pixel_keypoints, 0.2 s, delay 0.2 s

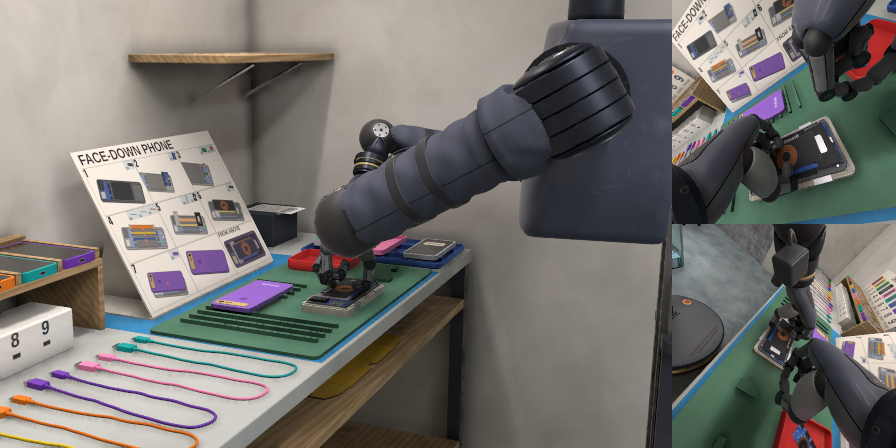R 51 45 1625, -1 98 20, -41 18 -90, 0, tips 17 39 106, 20 51 107, 7 44 69, -10 41 61, -22 40 55. L 14 115 1506, -2 98 21, 97 7 -23, 13, tips 18 -27 108, 17 -67 109, 6 -43 74, -10 -40 66, -21 -39 60. Base. Camera 1291, 0 -98 -20

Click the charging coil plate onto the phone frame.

R527440500t500502500i500499499m500500501r500500501l500500500 L506488494522592493490588497t497516503i498485503m500500500r500500500l500500500 B500500500
